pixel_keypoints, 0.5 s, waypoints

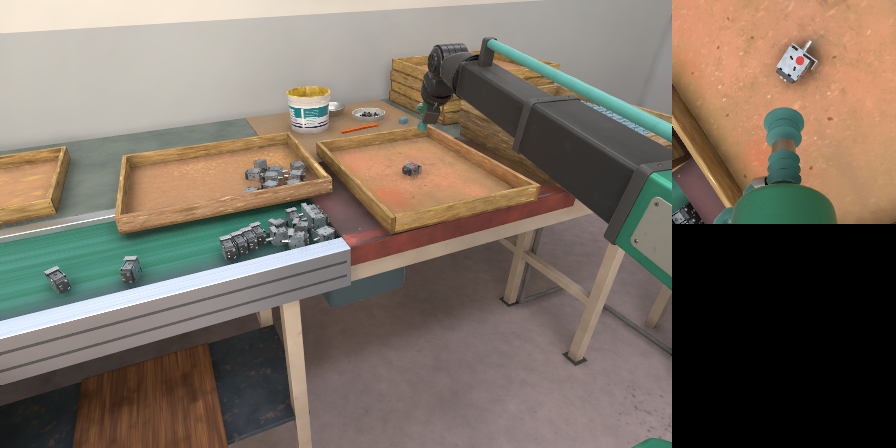R 208 -234 1025, -10 49 87, 99 13 4, 40. Camera 492, -2 -86 -51

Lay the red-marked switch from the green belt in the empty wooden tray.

R601298497572351498596356498
